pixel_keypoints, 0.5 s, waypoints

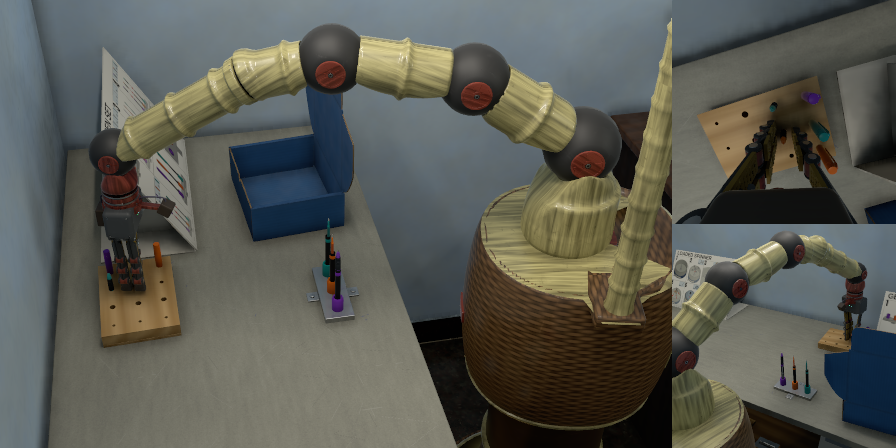R -380 97 1736, 0 79 61, 3 -61 79, 24. Base. Camera 1193, 0 -79 -61

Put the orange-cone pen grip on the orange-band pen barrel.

R291499500298580506301570495
